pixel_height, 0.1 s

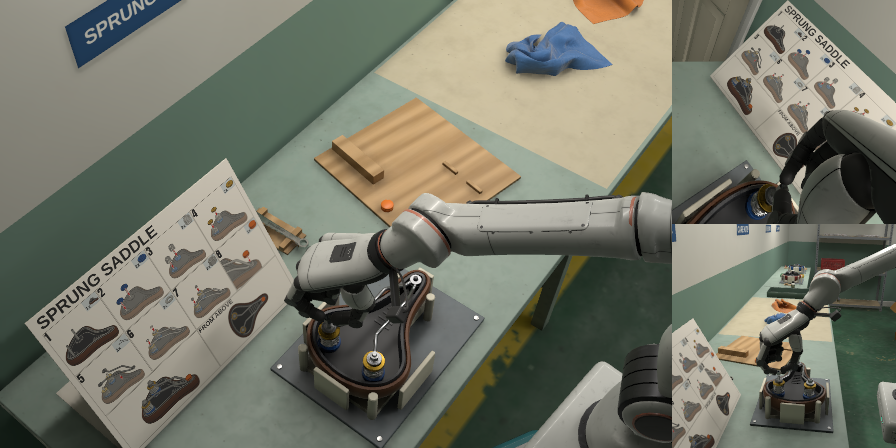R -18 1122 718, -3 100 1, -96 -3 27, 0, tips 25 51 154, 26 81 157, 9 63 95, -14 59 85, -31 57 77. Base. Camera 1256, 0 77 63, 100 1 0

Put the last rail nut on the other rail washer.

R327320129500500500501t499502499i500498499m500500500r500500500l501500500 B500500500
